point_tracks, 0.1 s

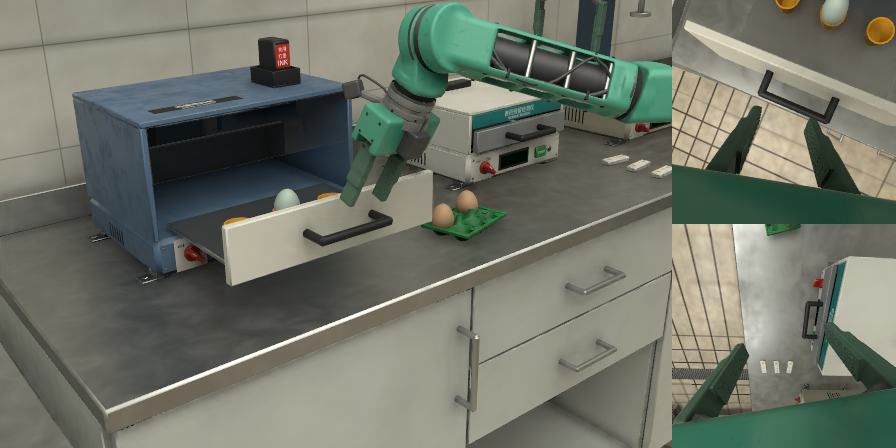R 444 -350 1490, -2 93 36, -80 -23 55, 104. L 39 -36 1070, -36 79 49, 69 -13 71, 57. Camera 543, -3 -93 -37
0: (572.9, -23.5, 1.447)
1: (596.6, 44.8, 1.456)
2: (534.5, 38.5, 1.524)
10: (397.8, 122.6, 1.012)
11: (380.8, 194.0, 1.098)
12: (344.2, 199.6, 1.043)

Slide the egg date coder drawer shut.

0: (572.9, -23.6, 1.447)
1: (596.5, 44.8, 1.456)
2: (534.4, 38.4, 1.524)
10: (406.3, 156.3, 1.015)
11: (389.9, 226.6, 1.099)
12: (351.8, 231.5, 1.046)
